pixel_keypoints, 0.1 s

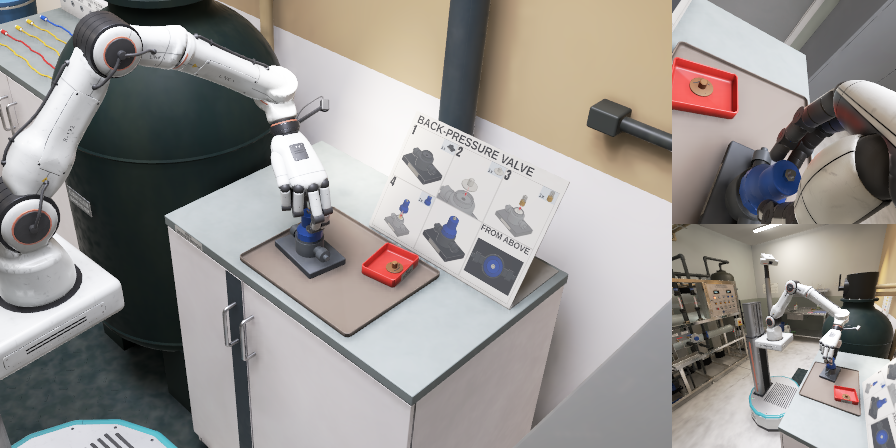R -59 -18 1857, -2 81 59, 43 54 -73, 44, tips 21 34 176, 33 99 178, 9 99 177, -14 58 93, -30 56 84. Camera 2055, 2 -81 -59

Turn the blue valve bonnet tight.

R472419500463479495482493504t500504500i500496500m500497500r500500500l500500500
